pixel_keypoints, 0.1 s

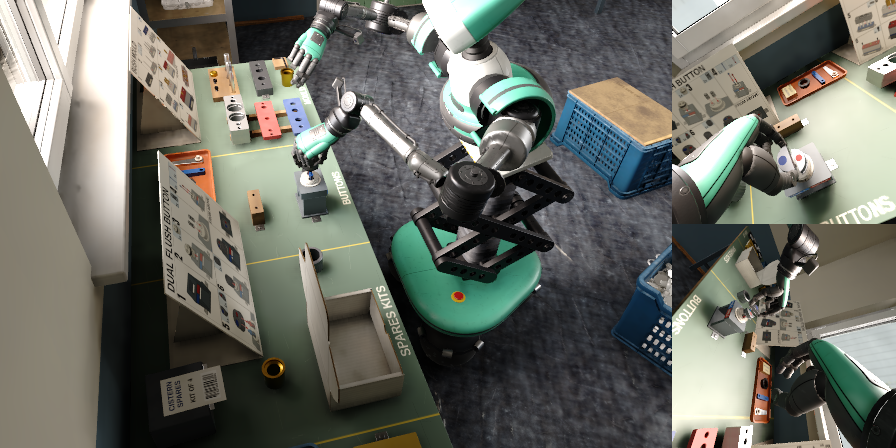R -104 -394 1550, -55 72 42, -3 49 -87, 23, tips 15 27 124, 24 65 125, 7 66 125, -10 40 66, -21 39 60. L -67 -158 1436, -6 56 83, 97 -17 18, 24, tips 15 -20 124, 15 -72 126, 6 -45 62, -10 -43 56, -22 -42 50. Base. Camera 1047, 0 -71 -70

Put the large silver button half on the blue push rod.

R485228500462280502460288498t500500500i500499500m500499500r500500500l500500500 L474360501478407500468409502t500488498i501512498m500500500r500500500l500500500 B500500500
